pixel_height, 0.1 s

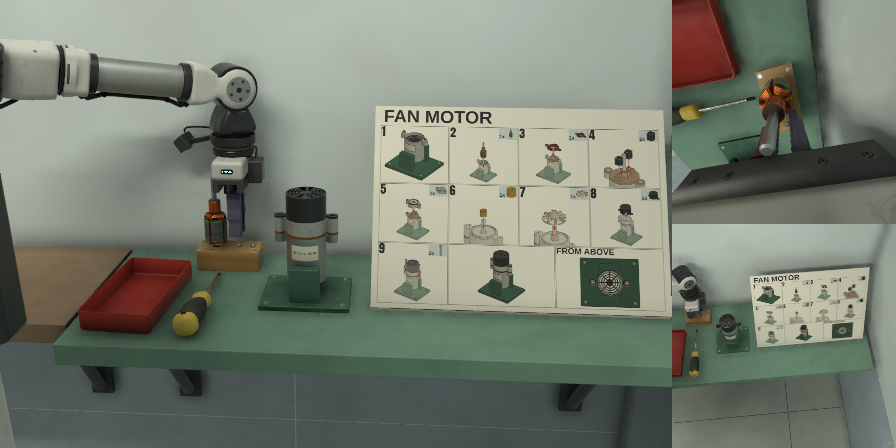R -157 404 1098, 0 100 0, 7 0 100, 15. Camera 472, 0 34 94, 100 0 0

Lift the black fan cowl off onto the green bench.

R238197118500503500500
